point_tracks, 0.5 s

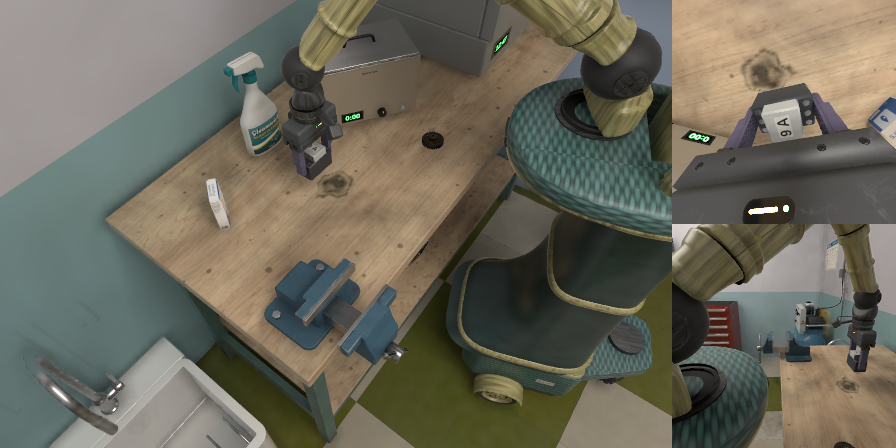R -46 -139 994, 5 60 80, -64 63 -43, 71. Camera 798, -5 -60 -80
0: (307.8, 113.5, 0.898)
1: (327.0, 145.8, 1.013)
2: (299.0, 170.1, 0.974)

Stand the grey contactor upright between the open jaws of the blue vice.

0: (309.4, 104.0, 0.789)
1: (329.1, 142.8, 0.902)
2: (301.2, 167.0, 0.868)
